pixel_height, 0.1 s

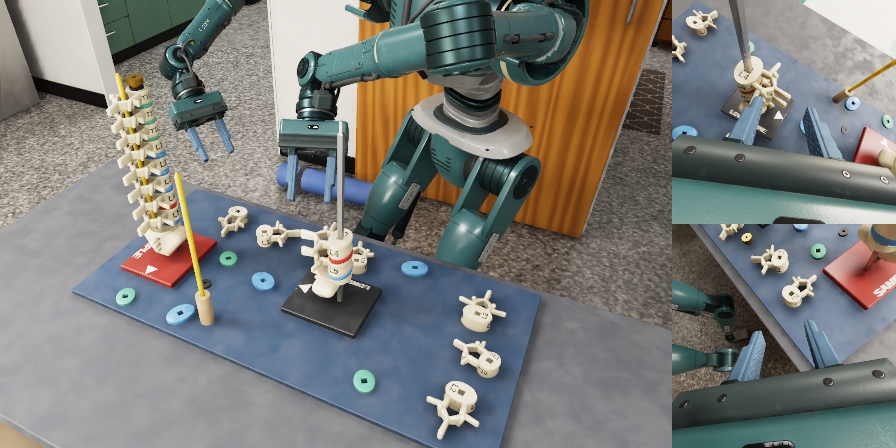R -252 583 1000, 42 70 -58, -81 0 -59, 48. L -43 506 728, -7 69 -72, -99 1 11, 49. Base. Camera 701, 0 61 79, 100 0 0

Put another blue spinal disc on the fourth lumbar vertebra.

R216150118 L287205168500483500500 B500500500
